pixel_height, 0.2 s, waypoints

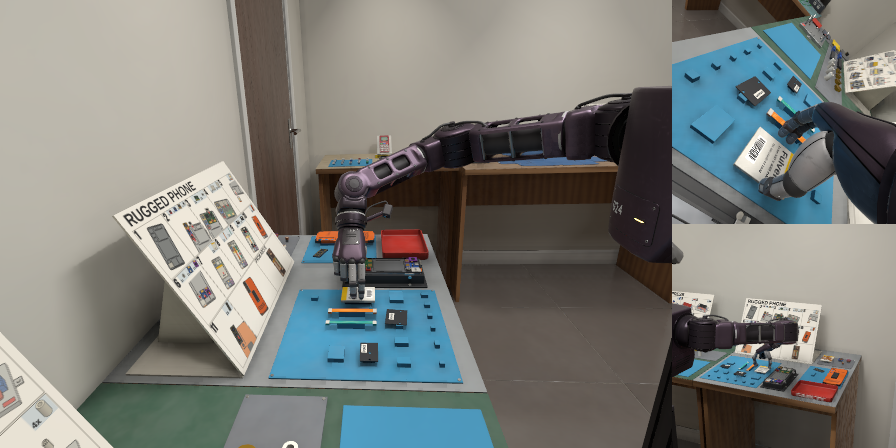R 29 380 719, 0 100 0, -8 0 -100, 52, tips 13 7 104, 20 72 106, 5 71 105, -8 34 55, -18 33 50. Base. Camera 411, -1 32 95, 100 4 0

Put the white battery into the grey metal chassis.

R357285030500500500499t500500501i500500500m500500500r500500499l500500500 B500500500
